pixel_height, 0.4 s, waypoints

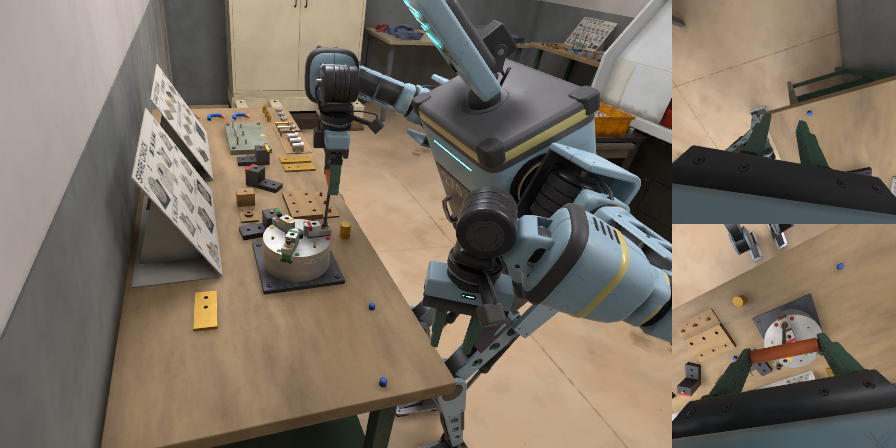R 22 433 881, -1 100 -1, 12 0 -99, 89. L 209 479 463, 0 100 0, -97 0 23, 36. Base. Camera 661, 4 53 85, 100 -8 0

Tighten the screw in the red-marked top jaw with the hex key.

R329180226500604499490 L451339182
